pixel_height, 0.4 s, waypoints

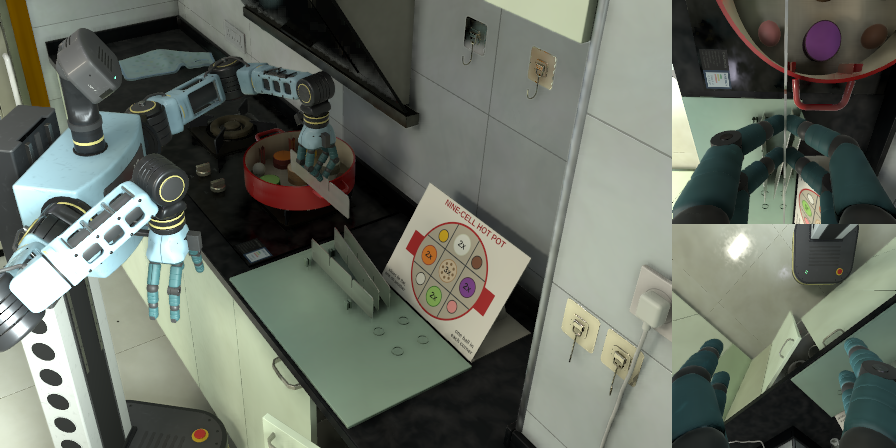R -276 874 1047, 0 100 0, 18 0 98, 112, tips 19 -66 131, 19 66 131, -19 66 131, -19 -66 131. L -46 997 1629, 1 100 0, 84 0 54, 0, tips 19 7 130, 19 -5 130, -19 -5 130, -19 7 130. Base. Camera 1213, 0 58 82, 100 0 0

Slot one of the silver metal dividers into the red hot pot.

R176287338t500500500i500500500m500500500r500500500 L310139214501501501501t500478486i500532476m500533475r500466475 B500500500
